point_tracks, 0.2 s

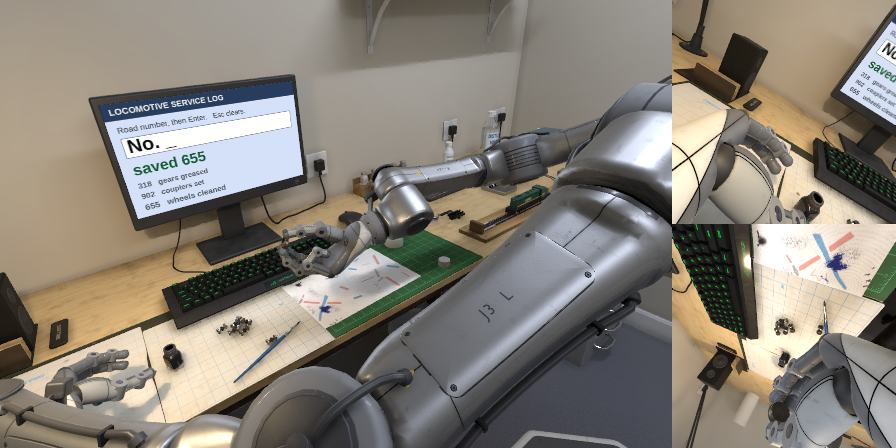R -88 38 655, -94 -16 -31, -26 92 29, 17, tips 15 30 134, 26 62 135, 7 63 135, -11 47 61. L -326 229 576, 43 0 90, 90 13 -42, 48, tips 13 -18 134, 26 -82 135, 7 -83 135, -11 -44 71. Camera 505, -8 -90 -44
0: (347.6, 253.0, 0.693)
1: (288.9, 234.9, 0.650)
2: (284.5, 253.1, 0.661)
3: (0.015, 0.030, 0.134)
4: (0.026, 0.062, 0.135)
5: (0.007, 0.063, 0.135)
6: (-0.011, 0.047, 0.061)
10: (44.2, 399.6, 0.467)
11: (145.4, 372.4, 0.561)
12: (117.4, 359.8, 0.590)
13: (0.013, -0.018, 0.134)
14: (0.026, -0.082, 0.135)
15: (0.007, -0.083, 0.135)
16: (-0.011, -0.044, 0.071)

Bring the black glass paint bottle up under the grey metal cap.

0: (347.5, 253.0, 0.693)
1: (287.9, 238.7, 0.652)
2: (285.3, 249.4, 0.659)
3: (0.014, 0.042, 0.131)
4: (0.025, 0.058, 0.134)
5: (0.006, 0.058, 0.133)
10: (61.2, 398.0, 0.484)
11: (154.7, 370.5, 0.581)
12: (128.8, 360.0, 0.606)
13: (0.013, -0.021, 0.134)
14: (0.026, -0.080, 0.135)
15: (0.007, -0.082, 0.135)
16: (-0.011, -0.044, 0.072)
